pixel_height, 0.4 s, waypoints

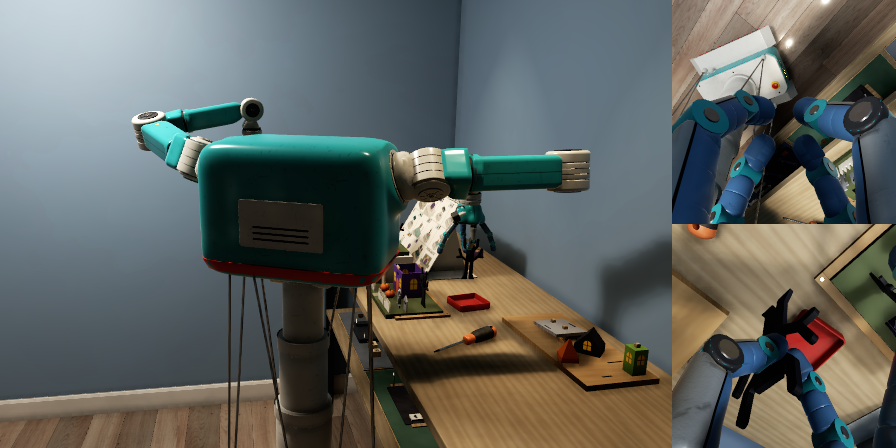R 354 444 1570, -1 100 1, -18 -1 98, 0, tips 0 -6 122, 75 0 122, 0 6 123, -75 0 121. L -250 300 1803, -1 100 0, -8 0 100, 20, tips 0 17 123, 17 0 123, 0 -17 123, -17 0 123. Base. Camera 658, 0 23 97, 100 0 0

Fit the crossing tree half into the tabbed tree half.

R424238218499501501500t500509494i500500500m500486491r500500500 L252181358500500500501i500500500m500500499r499500500 B500500500
